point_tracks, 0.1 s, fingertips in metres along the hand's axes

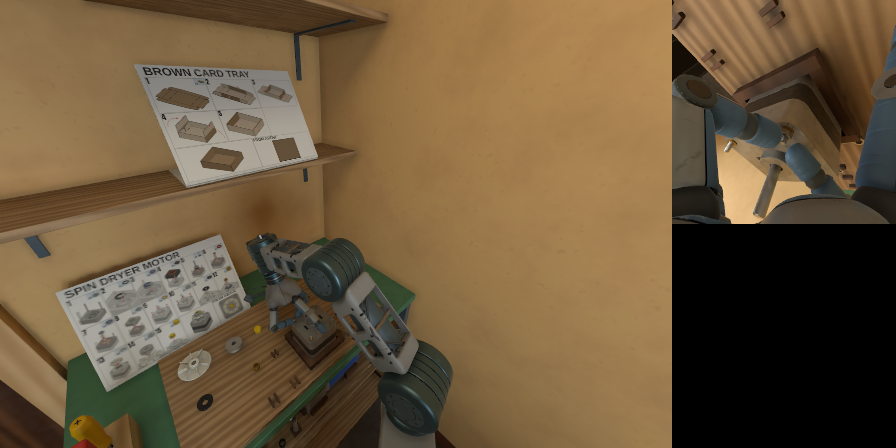R -120 306 728, 33 91 25, 57 -40 72, 12, tips 0 -16 128, 117 0 145, 0 15 128, -115 0 146. Base. Camera 729, 0 -87 -50
0: (280.8, 289.8, 0.698)
1: (292.2, 326.5, 0.717)
2: (299.4, 319.2, 0.740)
3 thumb: (0.000, -0.016, 0.128)
4 index: (0.117, 0.000, 0.145)
5 middle: (0.000, 0.015, 0.128)
6 ring: (-0.115, 0.000, 0.146)
base: (0.000, 0.000, 0.000)

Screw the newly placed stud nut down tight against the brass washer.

0: (278.7, 292.4, 0.689)
1: (293.6, 327.0, 0.715)
2: (299.0, 318.6, 0.741)
3 thumb: (0.000, -0.015, 0.127)
4 index: (0.123, 0.000, 0.139)
6 ring: (-0.123, 0.000, 0.139)
base: (0.000, 0.000, 0.001)
